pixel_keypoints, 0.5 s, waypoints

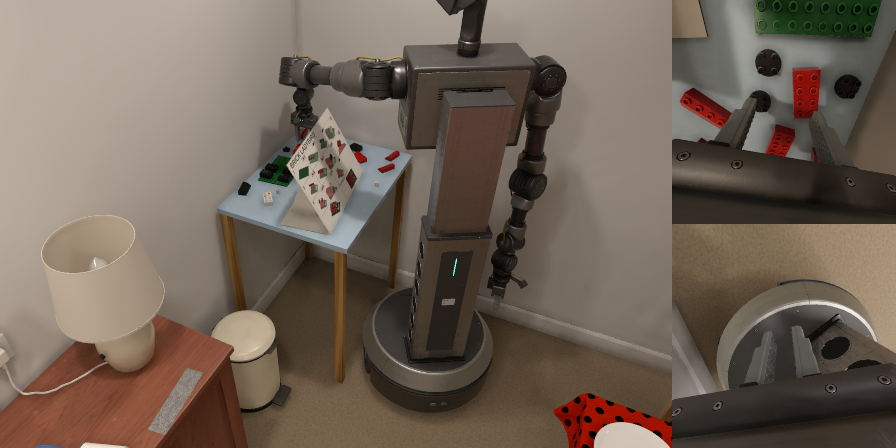R 630 315 2124, 1 87 50, -38 47 -80, 20. L -130 -356 2304, 0 78 63, -85 -33 41, 61. Base. Camera 2042, 0 -77 -63

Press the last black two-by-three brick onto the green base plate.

R663581500 L517332504509365507522375502 B500500500
